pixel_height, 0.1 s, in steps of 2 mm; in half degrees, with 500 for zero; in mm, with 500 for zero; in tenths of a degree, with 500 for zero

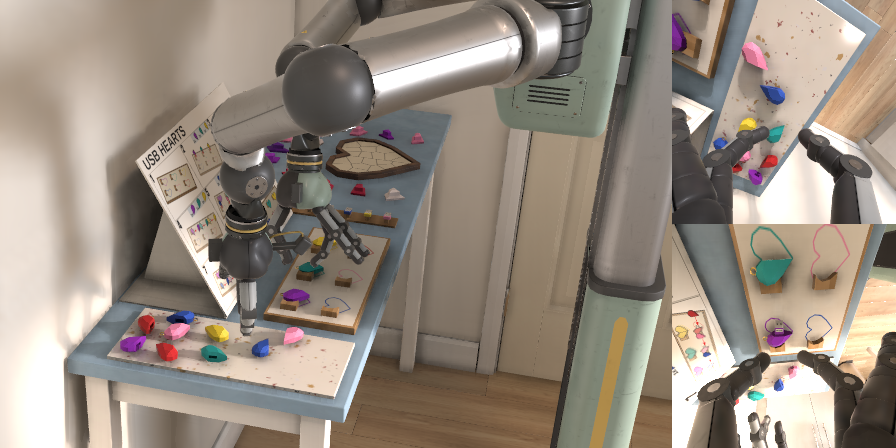R -19 776 1449, 1 97 -25, 98 -6 -20, 30, tips 0 -25 145, 23 102 129, 0 23 147, -23 101 131. L -98 777 1254, -1 100 5, 18 5 -98, 33, tips 0 26 145, 23 -102 129, 0 -25 146, -23 -103 129. Base. Camera 1669, 2 44 90, 100 -5 0

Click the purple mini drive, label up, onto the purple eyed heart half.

R301255447500500500503t500497501i500501499m500503501r500503498 L244314446500500500499t500500500i500500500m500501500r500499500 B500500500
